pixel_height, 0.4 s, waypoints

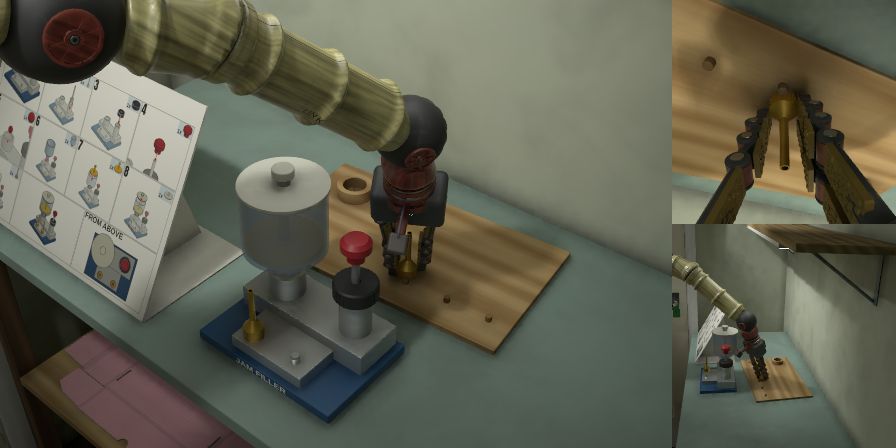R 98 771 911, 6 94 34, -98 0 18, 24. Camera 810, 0 62 79, 100 0 0

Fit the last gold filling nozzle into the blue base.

R408248056500498500494
